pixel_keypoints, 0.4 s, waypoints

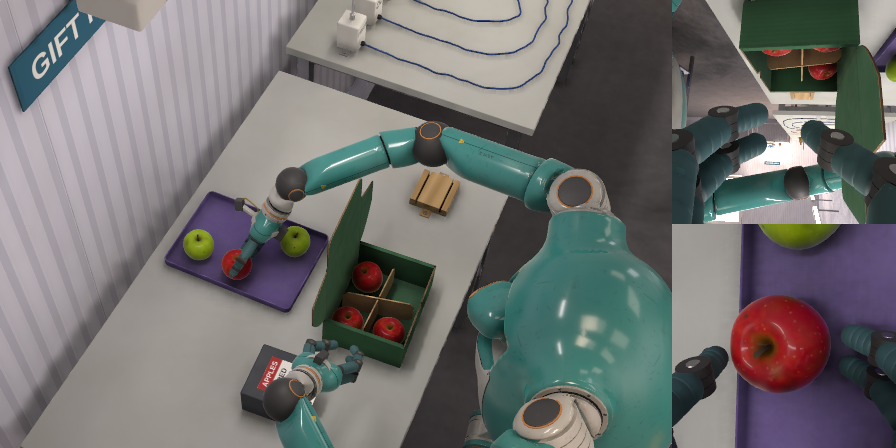R -205 79 2069, -50 68 53, 27 -46 85, 75, tips 0 -47 145, 12 46 147, -12 46 147. L 10 235 1742, 40 -22 89, -86 -43 28, 22, tips 0 20 146, 12 -19 146, -12 -19 146. Base. Camera 1763, 4 -60 -80

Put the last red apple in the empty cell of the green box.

R429501502397572504411543501t500502500i500498500m500498500 L477723500494679500515697500t500500500i500500500m500500500 B500500500
